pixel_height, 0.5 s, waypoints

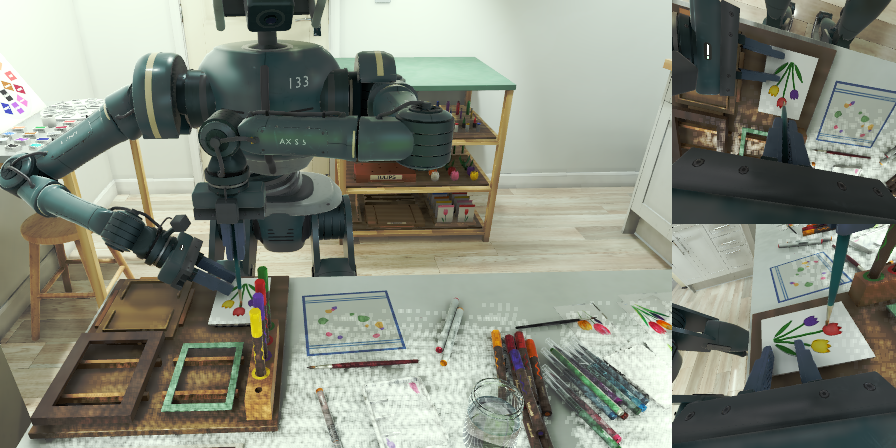R -209 562 802, 83 56 4, 4 0 -100, 30. L -171 453 737, 0 100 0, 100 0 5, 7. Base. Camera 601, 0 48 88, 100 0 0

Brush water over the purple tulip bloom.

R226283034501500501500 L250225196500500500494 B500500500
